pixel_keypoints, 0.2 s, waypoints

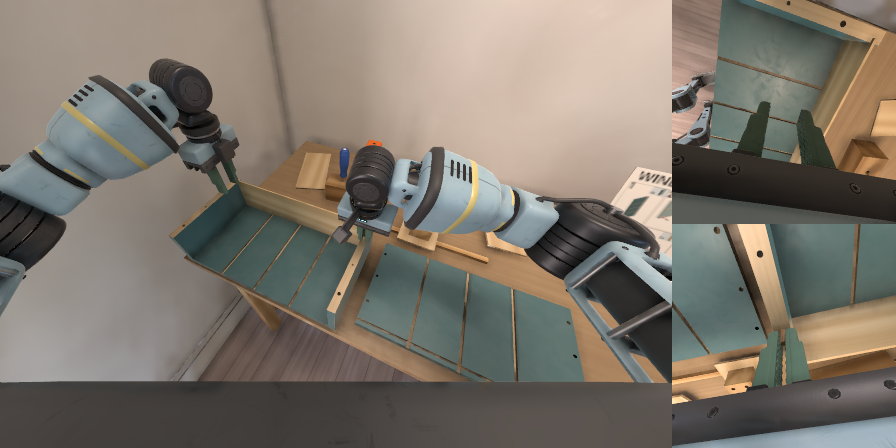R 69 28 539, 7 51 86, -91 -32 26, 6. L -259 -98 536, 0 64 77, 35 -72 60, 30. Base. Head 0 50. Camera 566, 0 -64 -77

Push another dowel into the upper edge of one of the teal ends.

R530474506532519506525515503 L369368502 B500500500
